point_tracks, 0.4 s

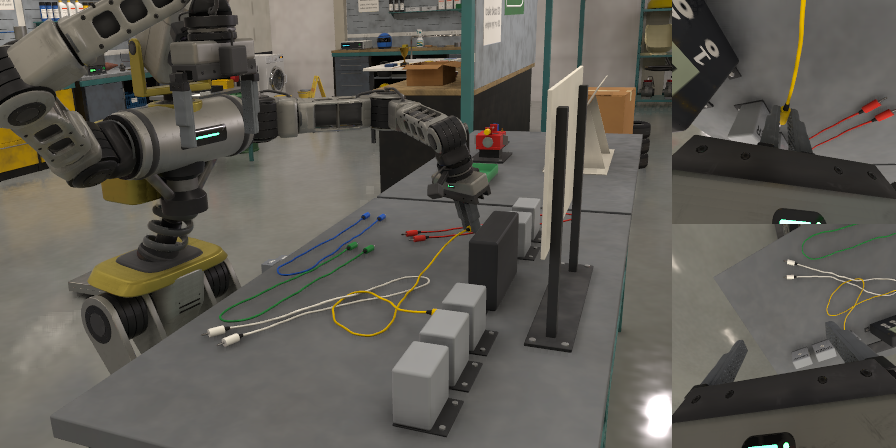R -157 -127 933, 5 96 29, 58 -26 77, 110. L 280 1 1411, 32 83 46, -59 -21 78, 12. Base. Camera 491, -4 -96 -29
0: (211.9, 39.8, 0.899)
1: (184.8, 138.1, 0.883)
2: (252.4, 123.5, 0.984)
10: (456.7, 173.5, 1.356)
11: (464.5, 221.9, 1.424)
12: (476.1, 225.1, 1.398)
base: (0.000, 0.000, 0.000)

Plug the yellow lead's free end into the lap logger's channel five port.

0: (211.9, 39.9, 0.899)
1: (184.7, 138.2, 0.883)
2: (252.3, 123.6, 0.984)
10: (446.1, 177.8, 1.319)
11: (460.4, 228.8, 1.376)
12: (466.2, 231.3, 1.358)
